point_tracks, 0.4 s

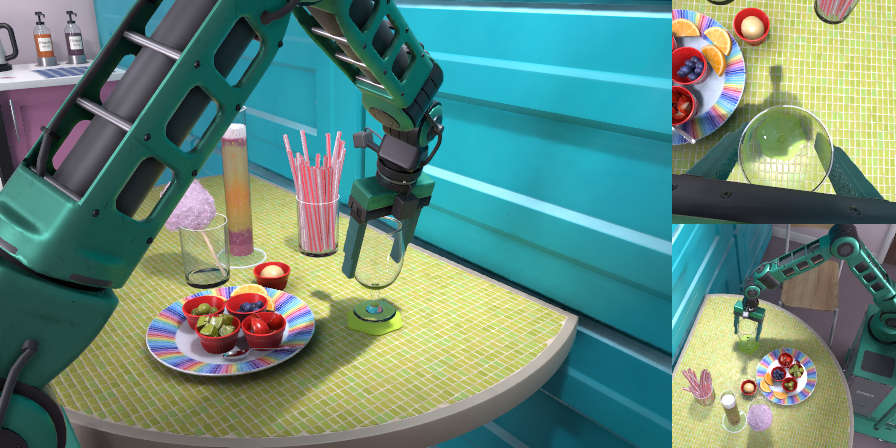R 64 64 1016, -16 79 60, 84 -21 51, 92. Camera 549, 0 -93 -37
0: (388.1, 203.5, 0.944)
1: (345.6, 268.6, 0.988)
2: (398.6, 252.8, 1.044)

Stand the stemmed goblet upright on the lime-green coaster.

0: (388.2, 209.8, 0.948)
1: (346.8, 274.2, 0.992)
2: (397.9, 258.6, 1.047)
